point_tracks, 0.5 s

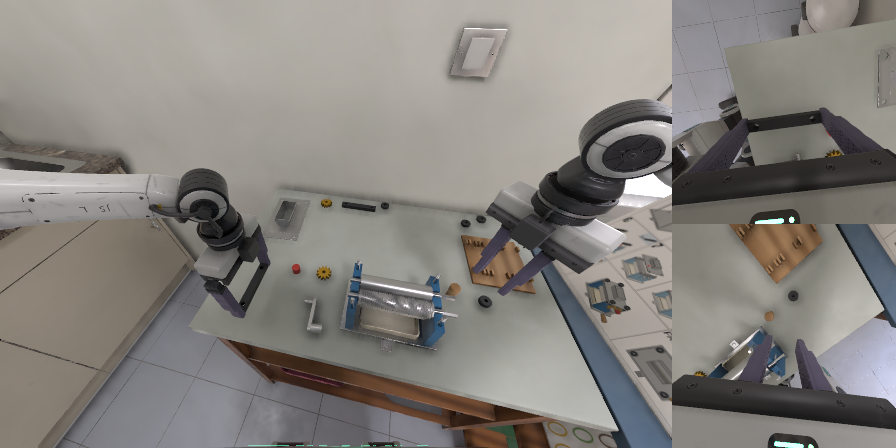R 288 96 408, 0 69 72, 50 63 -60, 40. L -190 138 510, 0 70 72, 21 -70 68, 119. Base. Head 0 46. Camera 535, 0 -70 -72
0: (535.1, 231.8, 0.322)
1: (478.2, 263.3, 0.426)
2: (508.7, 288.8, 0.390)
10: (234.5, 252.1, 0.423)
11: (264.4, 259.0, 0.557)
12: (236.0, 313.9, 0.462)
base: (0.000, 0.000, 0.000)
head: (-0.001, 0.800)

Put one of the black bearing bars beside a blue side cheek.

0: (535.4, 231.4, 0.321)
1: (478.3, 263.0, 0.426)
2: (508.8, 288.5, 0.390)
10: (297.2, 236.7, 0.380)
11: (312.6, 250.0, 0.510)
12: (293.8, 303.7, 0.422)
head: (-0.003, 0.800)
